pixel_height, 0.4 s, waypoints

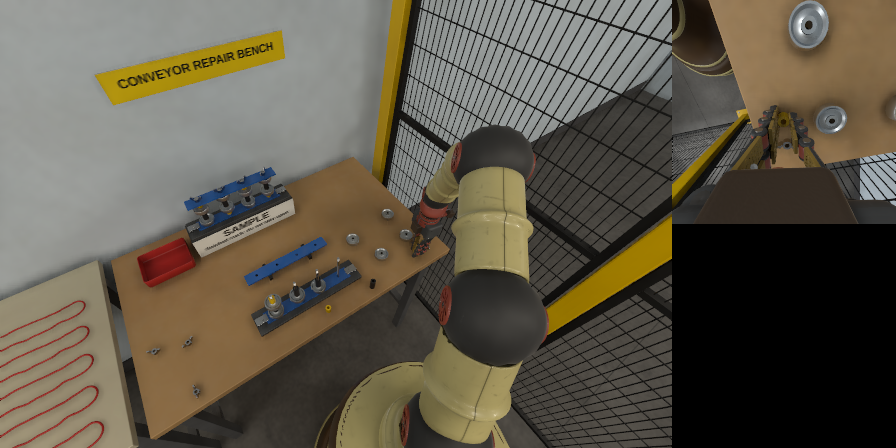R 287 915 606, -1 100 0, -39 0 92, 16. Base. Camera 938, 0 79 62, 100 0 0

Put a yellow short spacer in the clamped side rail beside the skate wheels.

R416242061500499499493 B500500500
